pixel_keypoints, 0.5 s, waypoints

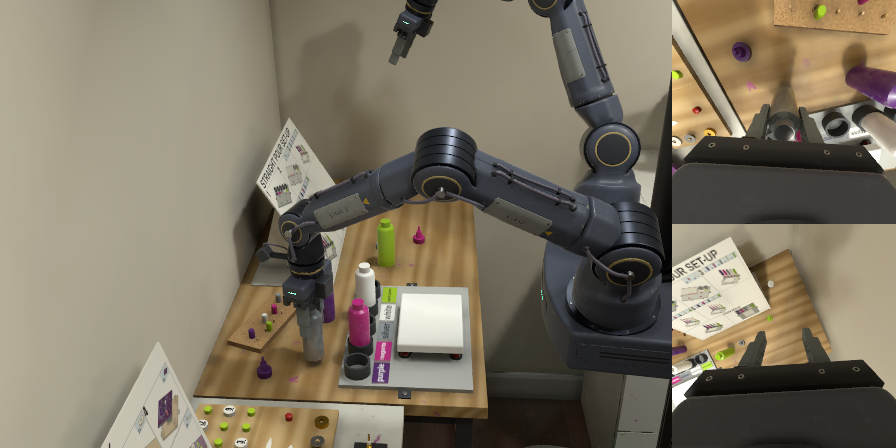R 155 -416 1877, -31 73 61, 45 -45 77, 52. L -47 193 1461, 6 88 48, 46 -45 77, 40. Base. Camera 951, -6 -88 -48

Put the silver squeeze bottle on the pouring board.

R579183500556254500567242500 L489514530500583525486601533 B500500500
